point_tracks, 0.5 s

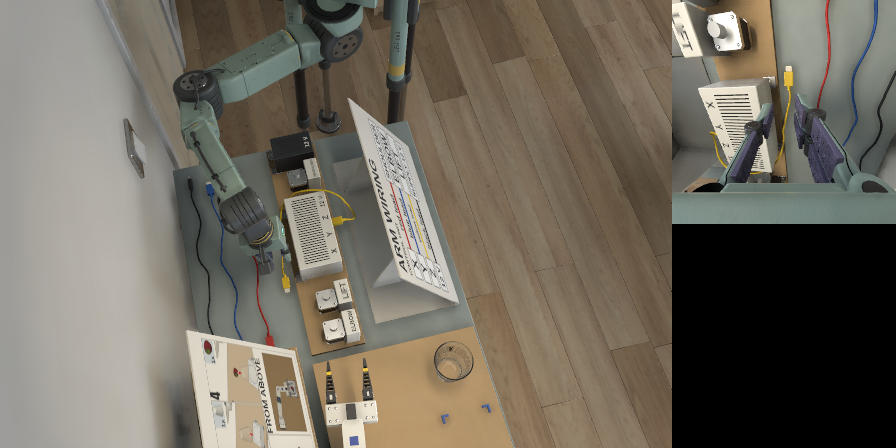R -126 71 1509, 18 39 90, -97 21 10, 27. Base. Camera 1504, -2 -42 -91
0: (261.1, 235.0, 1.401)
1: (286.9, 253.8, 1.507)
2: (265.8, 258.3, 1.511)
base: (0.000, 0.000, 0.000)

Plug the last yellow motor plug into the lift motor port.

0: (270.4, 237.3, 1.441)
1: (285.7, 257.3, 1.550)
2: (271.4, 260.1, 1.550)
base: (0.001, 0.000, 0.000)
